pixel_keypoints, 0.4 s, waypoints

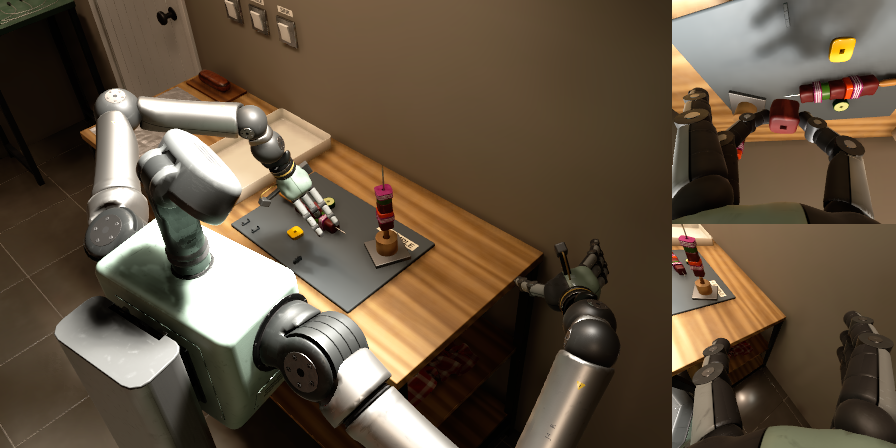R 414 84 1255, 12 -30 95, 91 -35 -23, 126, tips 0 -75 145, 23 74 147, 0 74 147, -23 74 147. L -59 -39 1698, 41 58 70, -45 -54 71, 29, tips 0 24 145, 23 -87 141, 0 -22 146, -23 -89 140. Base. Camera 1249, -9 -74 -66

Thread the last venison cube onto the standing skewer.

R735604500683585500760546500 L468386461487431460492442465t500495499i500500500m500509498r500500500 B500500500
